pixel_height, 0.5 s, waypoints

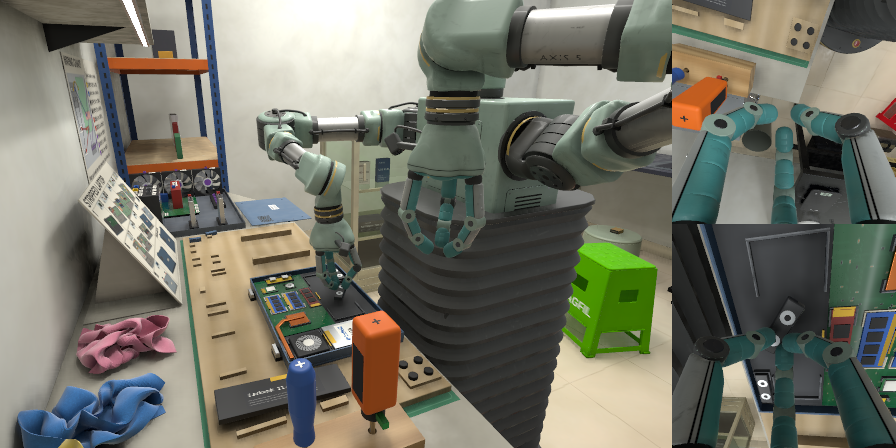R 1 410 770, 10 100 1, -97 9 22, 5, tips 0 -18 146, 6 4 145, -6 4 146. L 133 190 467, 0 100 0, 39 0 92, 16, tips 0 16 147, 14 -8 147, -14 -8 147. Base. Camera 467, 0 33 94, 100 0 0

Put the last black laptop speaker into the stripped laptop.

R361299056497454498495t500509496i488493492m512493492 L439241277500500501501i500500500m500500500 B500500500
